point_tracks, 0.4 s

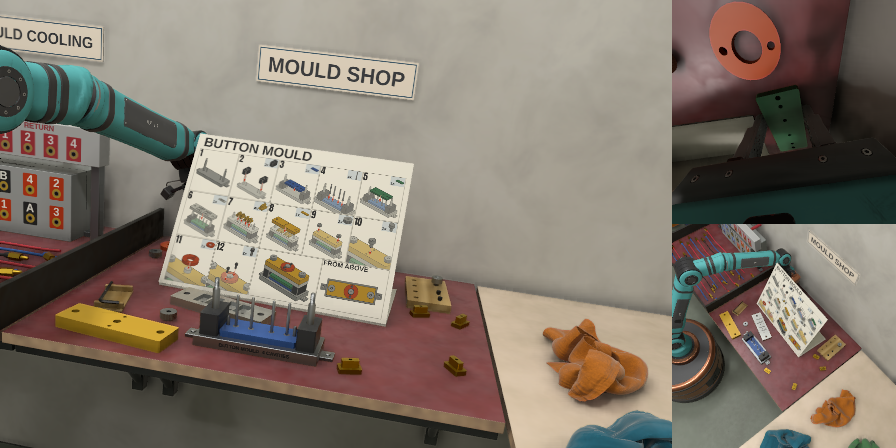R -295 49 1420, 14 96 23, 10 -25 96, 50. Base. Camera 444, 11 -96 -24
0: (198.8, 194.1, 1.393)
1: (204.3, 248.3, 1.387)
2: (213.2, 239.9, 1.454)
base: (0.000, 0.000, 0.000)

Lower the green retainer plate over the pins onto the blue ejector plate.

0: (198.5, 193.7, 1.392)
1: (203.7, 247.8, 1.388)
2: (212.4, 239.7, 1.453)
